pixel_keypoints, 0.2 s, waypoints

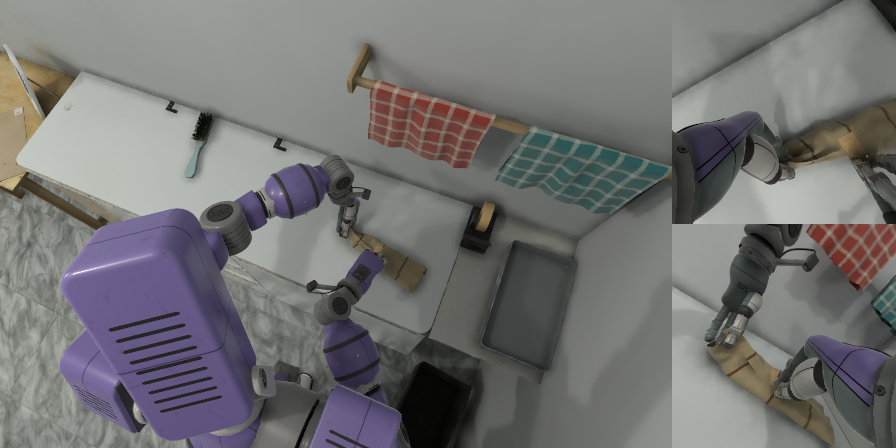R 101 100 1159, 34 0 94, 51 -84 -19, 0, tips 15 42 125, 23 52 126, 4 47 125, -13 47 121. L 32 21 1200, -9 90 42, -34 36 -87, 0, tips 15 -36 126, 22 -49 125, 4 -49 126, -13 -47 122. Base. Camera 1965, -8 -36 -93

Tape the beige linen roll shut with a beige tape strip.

R525556498t501515495i498489496m501497498r500500500 L515451500t500488497i499505498m500504498 B500500500
